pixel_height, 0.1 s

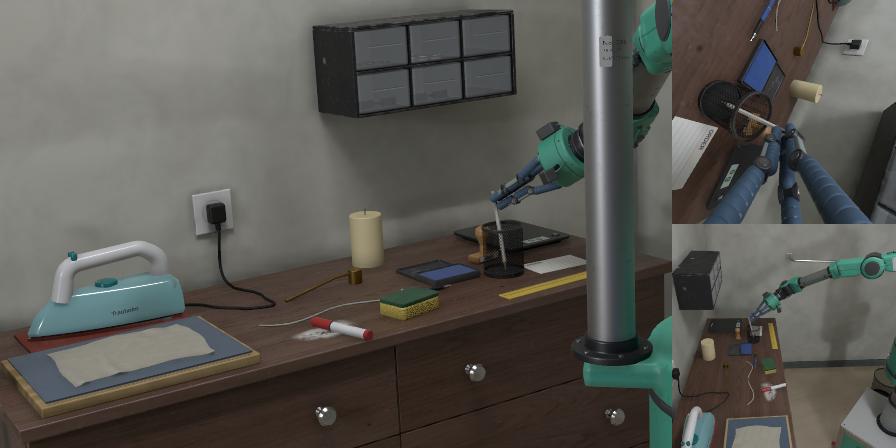R 290 482 2159, -69 53 48, -72 -49 -49, 8. Camera 631, -2 23 97, 100 7 0

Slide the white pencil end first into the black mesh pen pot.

R500199147500500500515
